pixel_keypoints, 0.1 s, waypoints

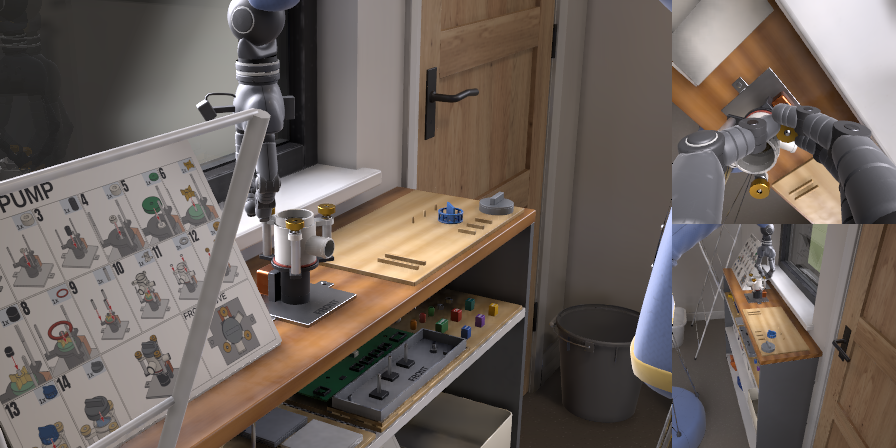R -106 -29 1425, 0 95 32, -26 -31 91, 3, tips 0 -15 175, 15 -3 172, -15 22 178. Camera 1427, 0 -95 -32

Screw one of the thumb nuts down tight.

R423345501427470502424464499t500525487i500492496m500475490
